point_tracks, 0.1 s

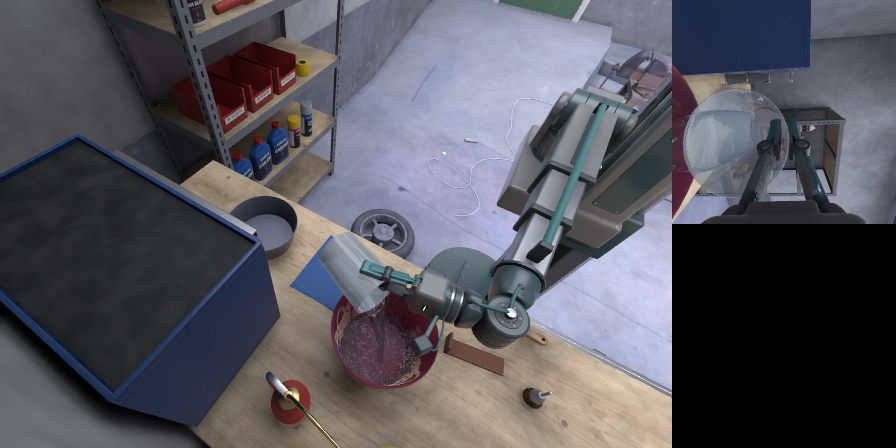R 59 86 566, -91 -33 23, 3 -63 -77, 7. Base. Camera 1628, 5 -60 -80
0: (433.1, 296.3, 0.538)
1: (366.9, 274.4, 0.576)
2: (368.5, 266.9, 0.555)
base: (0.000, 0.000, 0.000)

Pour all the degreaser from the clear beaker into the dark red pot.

0: (435.9, 303.8, 0.541)
1: (370.8, 277.3, 0.568)
2: (373.0, 272.6, 0.551)
